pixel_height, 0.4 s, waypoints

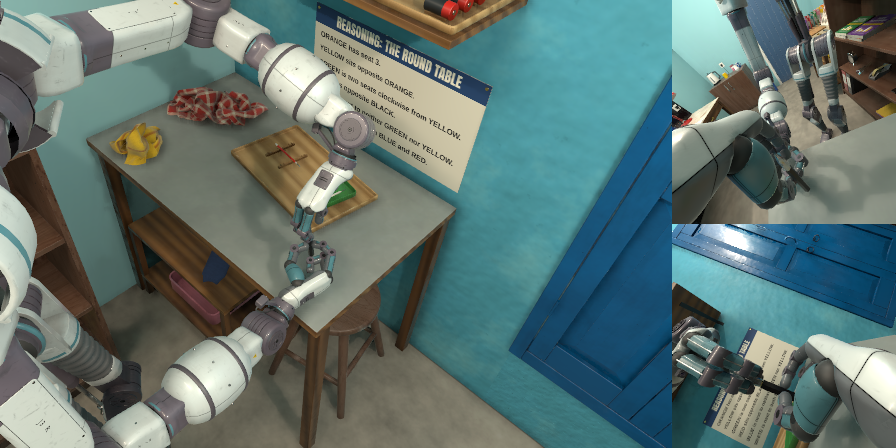R 20 1005 897, -6 -24 97, 100 -2 6, 0, tips 25 43 134, 30 68 136, 8 56 79. L 20 938 894, 0 100 2, 53 -2 85, 36, tips 21 -30 153, 33 -86 154, 9 -86 154. Base. Camera 1110, 6 72 69, 100 -8 0

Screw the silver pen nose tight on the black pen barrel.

R310242105500500500500t501510495i500488492m500500500 L311223174498407499501t500499500i500500500m500500500 B500500500
